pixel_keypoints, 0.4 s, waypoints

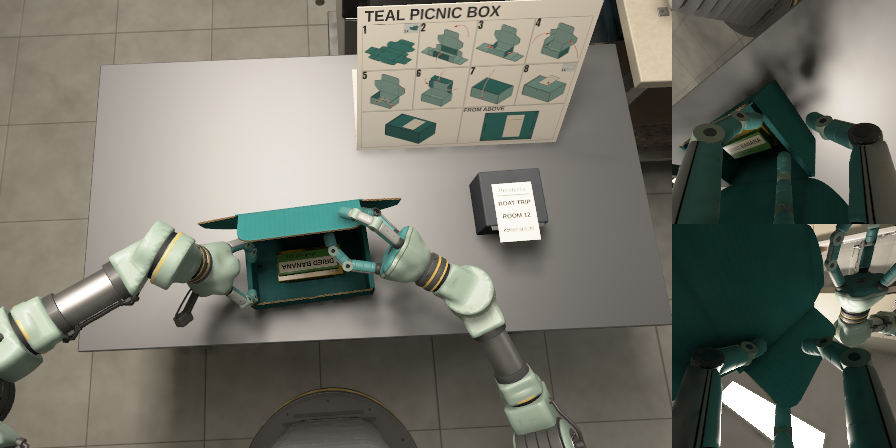R 10 -4 826, -87 -49 -4, -29 57 -77, 47, tips 0 -31 146, 27 16 146, -28 14 146. L -172 96 932, 28 22 93, -96 13 26, 57, tips 0 37 146, 31 -18 146, -32 -19 147. Base. Camera 1016, 0 -25 -97

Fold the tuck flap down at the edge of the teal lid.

R566555511511476501492526522t500491502i500500500m513506497 L372567514385583514426576514t500500500i501502502m500500499 B500500500
